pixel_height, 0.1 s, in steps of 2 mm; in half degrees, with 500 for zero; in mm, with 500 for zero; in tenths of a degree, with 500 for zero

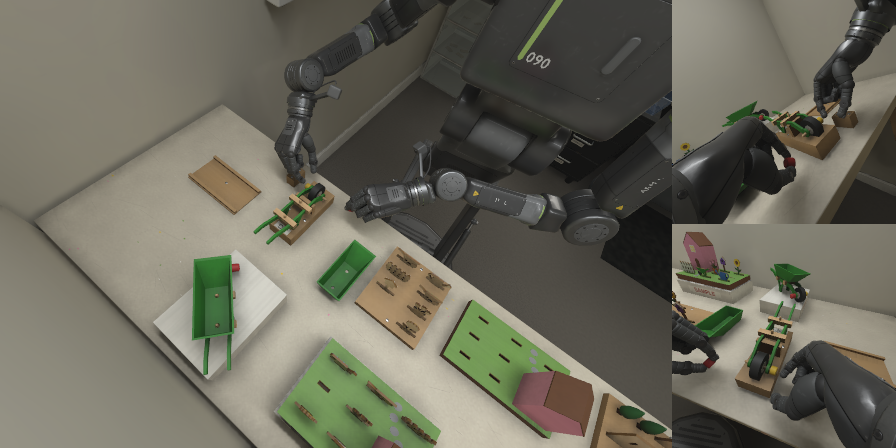R 11 621 479, 39 87 -31, -62 0 -79, 14, tips 15 26 124, 15 68 126, 7 43 74, -10 40 66, -21 39 59. L 124 626 392, -55 83 4, 80 51 32, 5, tips 15 -30 124, 17 -57 126, 6 -44 67, -10 -41 60, -21 -41 54. Base. Camera 1457, 12 87 48, 99 -13 0

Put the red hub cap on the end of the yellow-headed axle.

R306173418500500500501t500500500i500501500m500500500r500501499l500500499 L349206417518496507495t501494499i501506498m500500500r500500500l500500500 B500500500
